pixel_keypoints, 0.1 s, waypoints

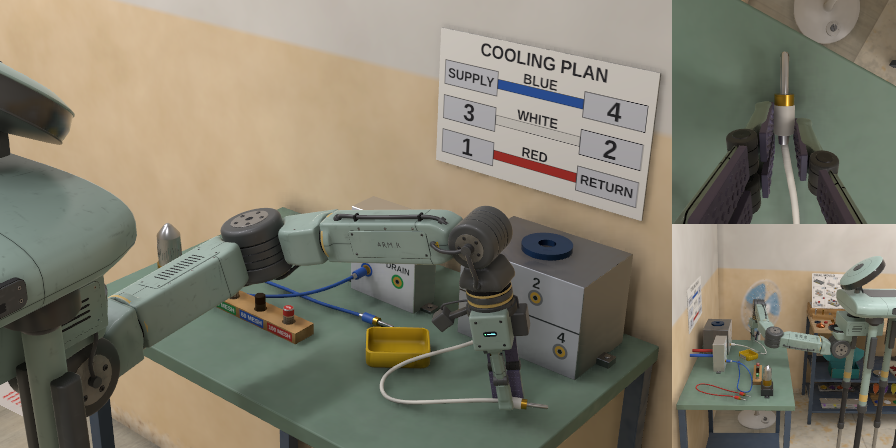R 242 241 1560, 20 91 36, -25 41 -88, 14. Base. Camera 917, 0 -91 -42

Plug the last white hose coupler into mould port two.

R657595487667697489670708497 B500500500
